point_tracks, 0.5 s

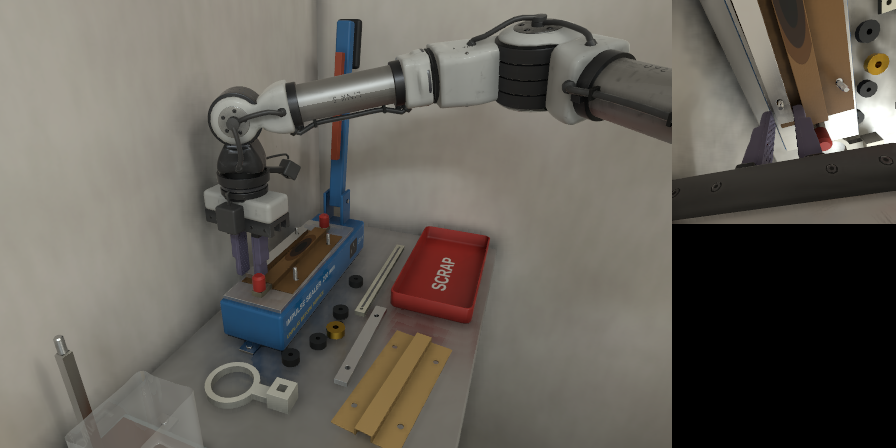R -125 65 658, -1 90 43, 89 20 -41, 22. Base. Camera 428, 0 -90 -43
0: (244.1, 191.4, 0.607)
1: (239.5, 263.6, 0.667)
2: (262.4, 270.6, 0.650)
base: (0.000, 0.000, 0.000)

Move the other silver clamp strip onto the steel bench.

0: (266.4, 178.3, 0.654)
1: (260.4, 247.5, 0.713)
2: (281.9, 252.3, 0.699)
